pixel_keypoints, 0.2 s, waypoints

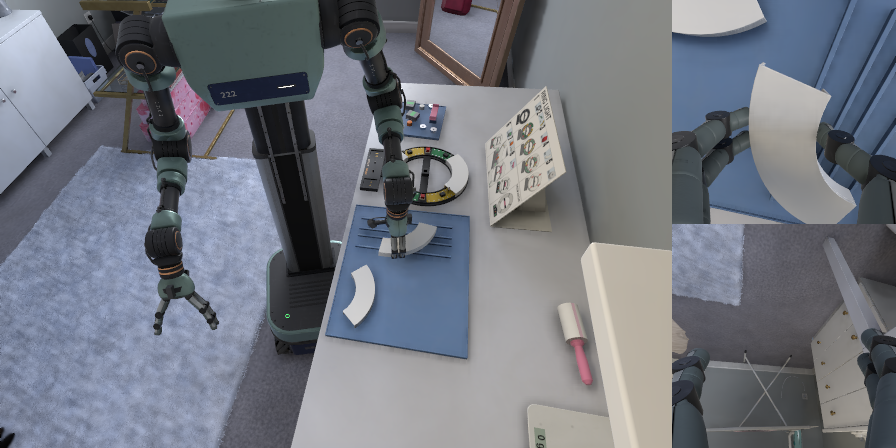R -393 267 1100, 13 95 29, 99 -13 1, 126, tips 0 -75 146, 12 74 147, -12 74 147. L 181 64 1276, 8 64 76, -5 -76 65, 51, tips 0 34 145, 12 -34 146, -12 -34 147. Base. Camera 1121, -8 -63 -77

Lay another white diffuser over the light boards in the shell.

R340588500t500500500i500500500m500500500 L561470530562498523559518533t500479495i500516497m500517497 B500500500
